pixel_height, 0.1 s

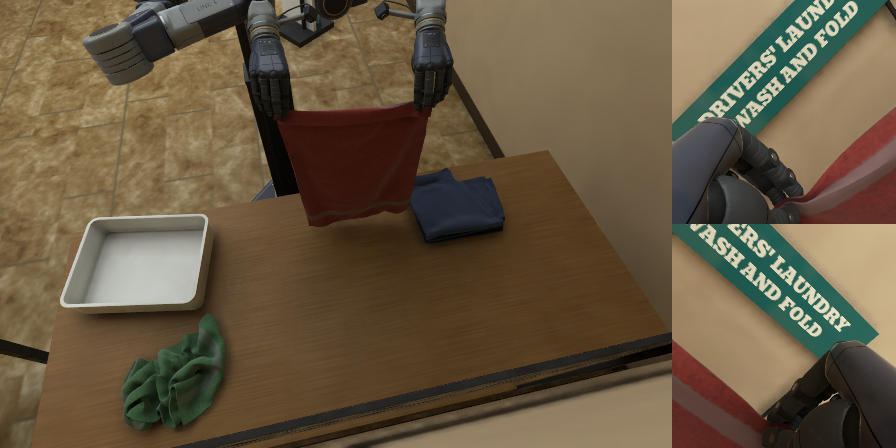R -122 537 599, 3 91 -42, 20 -42 -89, 0, tips 16 36 125, 18 52 126, 3 52 125, -13 47 121, -28 49 109. L 175 540 621, 3 91 -42, 8 41 91, 2, tips 11 -37 124, 22 -52 126, 4 -54 126, -13 -47 122, -28 -49 109. Base. Camera 1079, -1 86 50, 100 1 0

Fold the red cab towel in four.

R282109542500500500499t501526490i501485494m501494497r500500500l500500500 L419101540500500500498t506477491i499513494m500509495r500500500l500499500 B500500500
